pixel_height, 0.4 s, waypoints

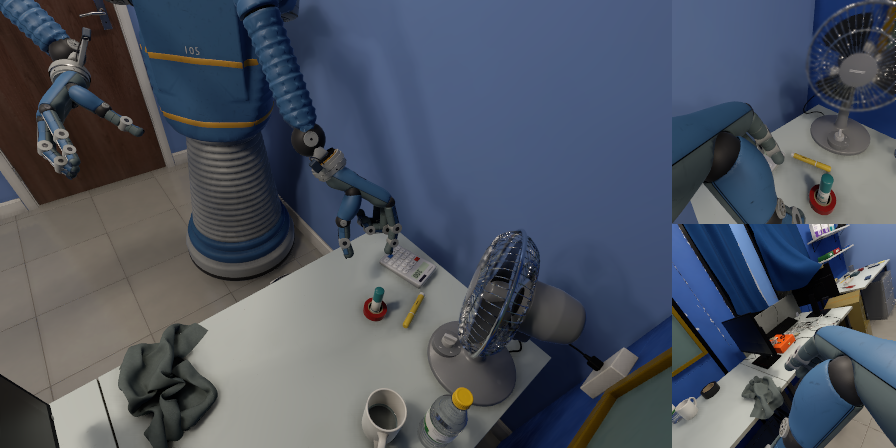R -549 502 771, 74 56 -37, -42 -4 -90, 154, tips 26 -17 196, 37 167 199, 7 168 200, -22 168 194. L 129 667 611, 8 87 -48, -98 -1 -18, 52, tips 26 -21 198, 26 -128 200, 11 -70 119, -18 -64 106. Camera 817, 4 69 72, 100 -6 0

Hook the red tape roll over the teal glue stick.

R104143316500500500500 L366232176502500500500t500501500i500499500m500500500r500500500
